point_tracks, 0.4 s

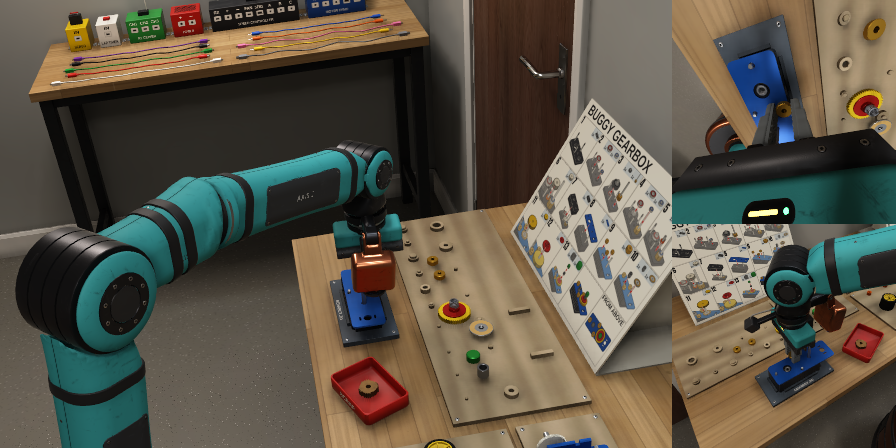R 63 102 1468, 11 84 52, 99 -14 2, 20. Camera 928, -10 -84 -53
0: (365.6, 223.2, 1.405)
1: (360.2, 283.4, 1.468)
2: (383.0, 280.2, 1.468)

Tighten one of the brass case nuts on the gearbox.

0: (365.4, 223.3, 1.405)
1: (365.9, 281.3, 1.472)
2: (376.8, 282.7, 1.465)
